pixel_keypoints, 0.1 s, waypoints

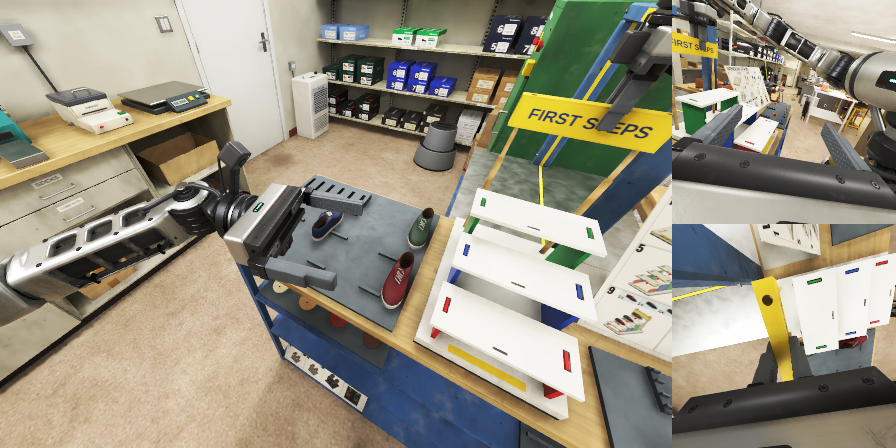R 445 -171 395, 0 72 69, -51 60 -62, 17. L 7 17 286, 95 19 -24, -30 66 -68, 110. Base. Camera 1338, 0 -72 -69

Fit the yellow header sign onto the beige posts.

R834214516762347500765354527 L418494496487588497518470498 B500500500
